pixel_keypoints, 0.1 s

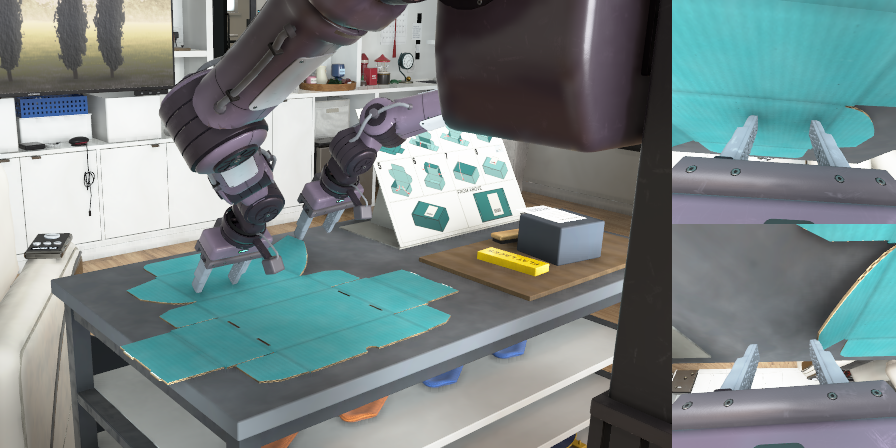R -42 9 1469, -34 65 68, -78 21 -59, 59. L -201 94 1291, -40 65 64, -76 15 -63, 60. Base. Camera 462, 2 -96 -27

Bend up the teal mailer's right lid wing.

R496434494490492495456505491 L403518501359595500402580502 B500500500
